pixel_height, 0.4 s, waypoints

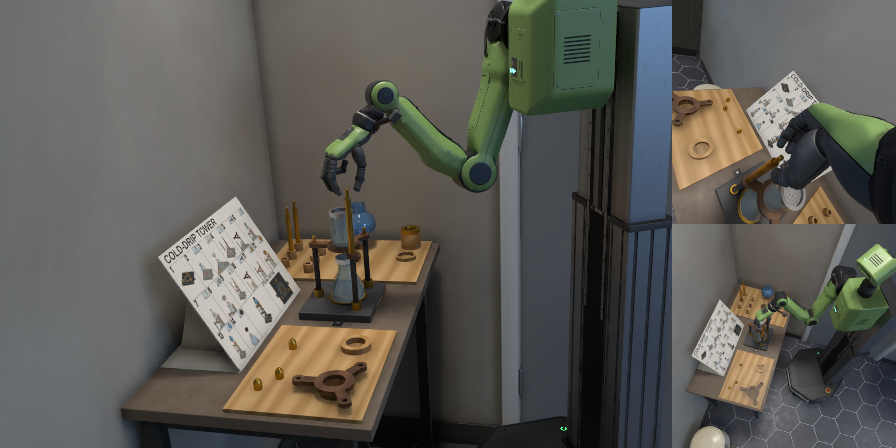R -13 462 1600, 1 100 -1, -95 0 -31, 31, tips 15 24 124, 24 70 125, 6 70 126, -10 40 66. Base. Camera 780, -3 32 95, 100 8 0

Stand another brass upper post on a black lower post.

R335168352499522499499t500500500i500500500m501500500r500500500 B500500500
